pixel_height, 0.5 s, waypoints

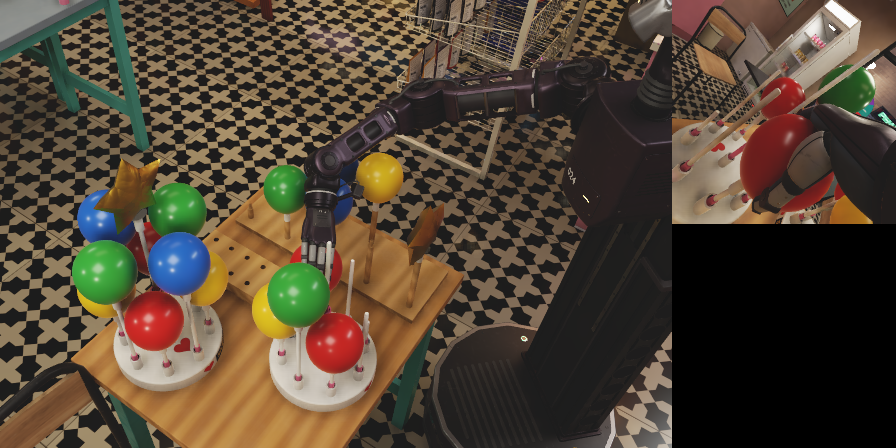R 14 998 794, -11 92 -37, 8 -36 -93, 81, tips 12 -12 102, 18 96 101, 2 96 103, -11 94 100, -24 90 84. Base. Camera 1204, 3 74 67, 100 -4 0

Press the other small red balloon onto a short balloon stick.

R322264218498500501499t501514503i499489504m502491502r501497501l500500500 B500500500
